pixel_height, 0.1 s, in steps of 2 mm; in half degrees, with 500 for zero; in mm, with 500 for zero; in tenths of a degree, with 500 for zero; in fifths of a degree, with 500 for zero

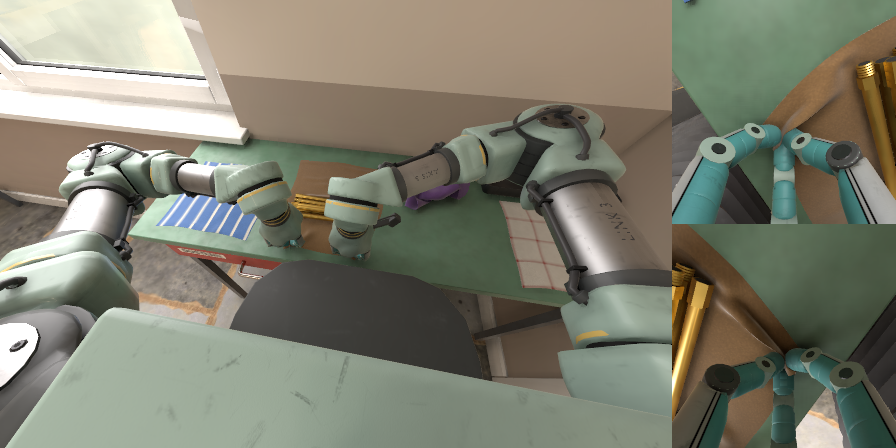R 36 491 253, 4 99 17, -24 17 -96, 2, tips 0 -8 148, 11 4 148, -6 3 148. L -114 491 281, 1 98 17, 6 -17 98, 1, tips 0 7 148, 11 -5 147, -5 -3 147. Base. Head 10 56. Camera 1248, 0 83 56, 100 0 0

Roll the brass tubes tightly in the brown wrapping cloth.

R350249377500500500515t500525484i469485476m528484475 L290240377500500500514t500475484i471515478m527516476
